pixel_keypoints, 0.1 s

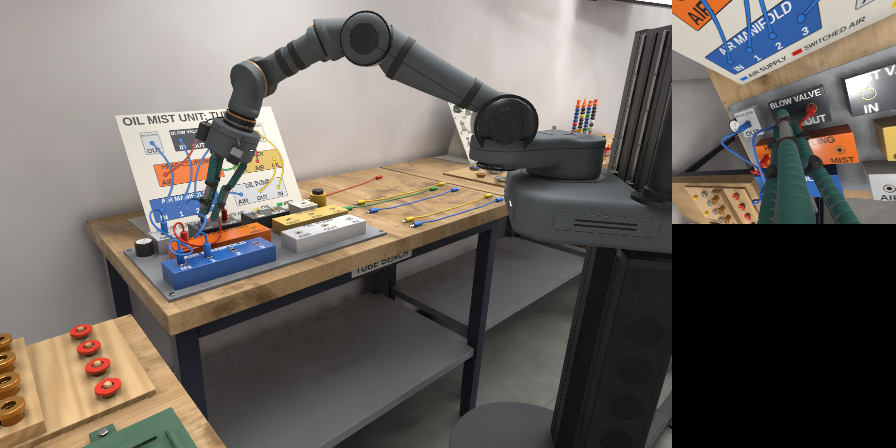R -278 -27 962, -39 87 29, 46 -9 89, 15. Base. Camera 1184, 0 -94 -33

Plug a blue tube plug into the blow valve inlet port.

R391411508370487512377485499 B500500500
